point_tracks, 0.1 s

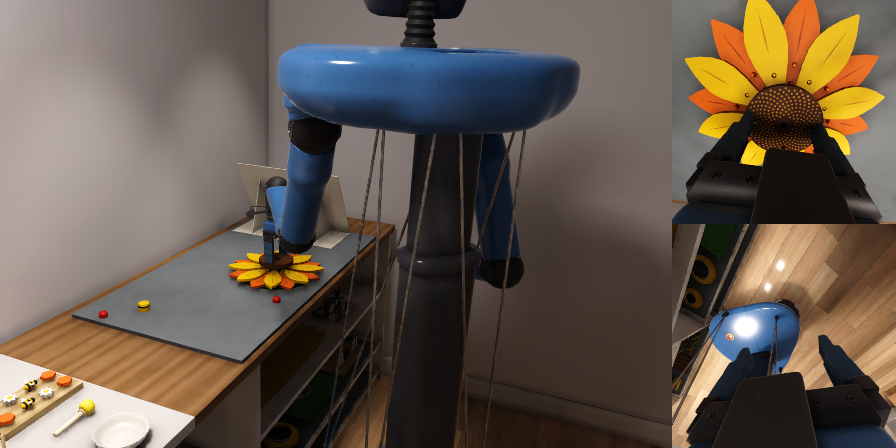R 266 223 1748, -4 95 32, 92 -10 39, 94. L -193 99 1879, -4 95 32, -39 28 -88, 84. Base. Camera 1527, 4 -95 -32
0: (426.8, 260.3, 1.710)
1: (406.9, 300.0, 1.726)
2: (439.4, 294.5, 1.770)
10: (275.7, 218.5, 1.841)
11: (267.5, 259.1, 1.834)
12: (282.9, 248.6, 1.925)
base: (0.000, 0.000, 0.000)

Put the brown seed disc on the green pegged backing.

10: (275.7, 220.1, 1.843)
11: (268.3, 260.1, 1.840)
12: (282.1, 250.6, 1.923)
